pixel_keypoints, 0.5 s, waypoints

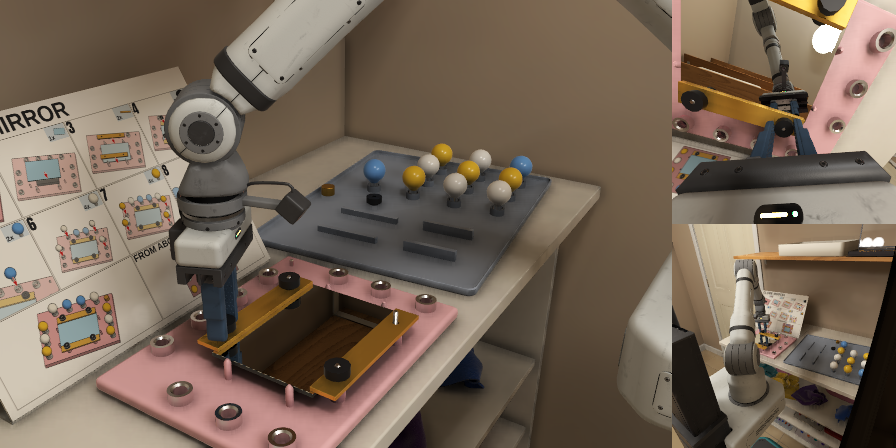R -124 105 773, 0 91 41, -17 41 -90, 27. Base. Camera 475, 0 -91 -41

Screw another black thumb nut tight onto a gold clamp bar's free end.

R379493499393636483381648518 B500500500
